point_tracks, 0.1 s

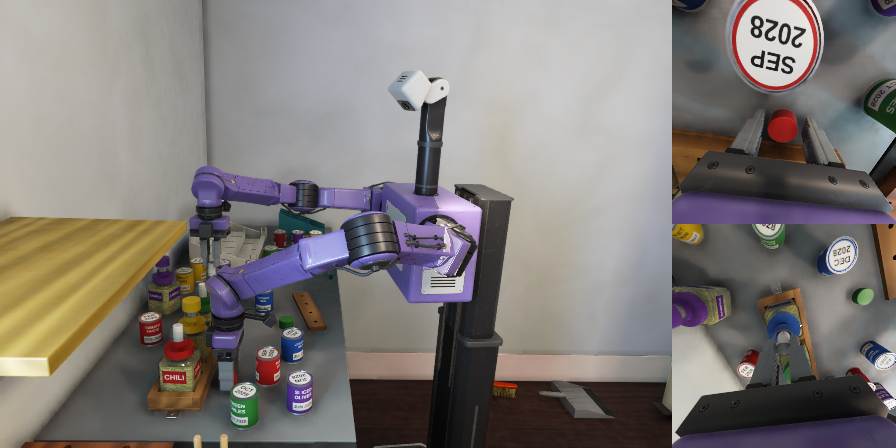R -332 99 1290, -3 96 26, 100 5 -5, 18. L -233 334 1059, -3 96 26, 1 26 -96, 53. Base. Camera 627, 4 -96 -26
0: (209.0, 216.7, 1.258)
1: (203.5, 259.8, 1.291)
2: (217.6, 260.6, 1.289)
10: (227.6, 325.7, 1.027)
11: (225.4, 385.2, 1.023)
12: (232.1, 366.2, 1.094)
base: (0.000, 0.000, 0.000)

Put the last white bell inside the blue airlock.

0: (209.1, 222.7, 1.262)
1: (204.3, 265.6, 1.295)
2: (217.1, 266.3, 1.293)
10: (227.9, 327.5, 1.028)
11: (225.6, 387.0, 1.025)
12: (232.4, 367.9, 1.095)
